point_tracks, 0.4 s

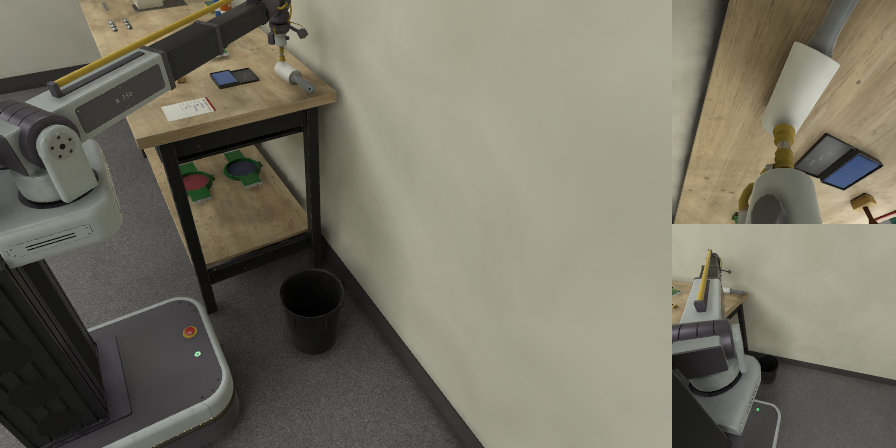R -185 -564 1572, 0 75 66, -31 63 -71, 0. Camera 1579, 0 -75 -66
0: (278.7, 23.0, 1.492)
1: (282.5, 58.1, 1.579)
2: (280.3, 60.3, 1.565)

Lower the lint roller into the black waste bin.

0: (279.0, 26.4, 1.500)
1: (282.8, 61.2, 1.586)
2: (280.5, 63.4, 1.572)
